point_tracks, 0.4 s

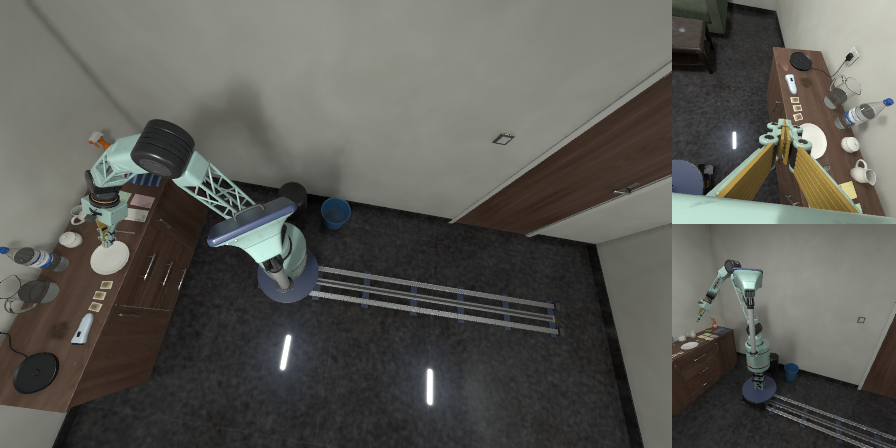R -1001 80 1154, -44 71 55, -88 -48 -8, 0. Base. Camera 1627, 10 -36 -93
0: (105.4, 221.8, 1.087)
1: (108.8, 242.3, 1.154)
2: (104.4, 240.2, 1.153)
base: (0.000, 0.000, 0.000)

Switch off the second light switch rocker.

0: (105.4, 222.1, 1.087)
1: (108.9, 242.6, 1.154)
2: (104.3, 240.4, 1.152)
base: (-0.022, 0.006, -0.107)
